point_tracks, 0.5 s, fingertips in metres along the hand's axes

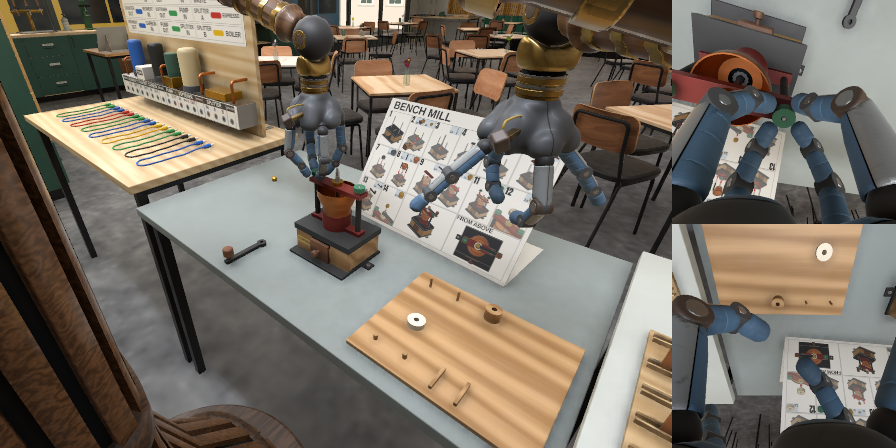R 272 -20 600, 0 85 52, -6 -52 85, 46, tips 0 -33 163, 146 0 158, 0 33 163, -146 0 158. L -46 -133 900, 0 85 52, -95 16 -26, 30, tips 0 25 179, 25 0 179, 0 -25 179, -25 0 179. Base. Camera 1343, 0 -85 -52
0: (524.4, 137.6, 0.538)
1: (514.4, 220.9, 0.572)
2: (496.2, 200.7, 0.629)
3 thumb: (0.000, -0.033, 0.163)
4 index: (0.146, 0.000, 0.158)
5 middle: (0.000, 0.033, 0.163)
6 ring: (-0.146, 0.000, 0.158)
10: (314.6, 117.9, 0.838)
11: (306.0, 169.0, 0.894)
12: (326.0, 166.5, 0.907)
13 thumb: (0.000, 0.025, 0.179)
14 index: (0.025, 0.000, 0.179)
15 middle: (0.000, -0.025, 0.179)
16 ring: (-0.025, 0.000, 0.179)
base: (0.000, 0.000, 0.000)

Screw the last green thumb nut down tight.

0: (524.5, 137.4, 0.538)
1: (514.6, 220.9, 0.572)
2: (496.3, 200.6, 0.628)
6 ring: (-0.145, 0.000, 0.158)
10: (314.7, 117.9, 0.838)
11: (312.7, 171.9, 0.879)
12: (319.5, 164.1, 0.920)
13 thumb: (0.000, 0.024, 0.179)
15 middle: (0.000, -0.024, 0.179)
base: (0.000, 0.000, -0.001)
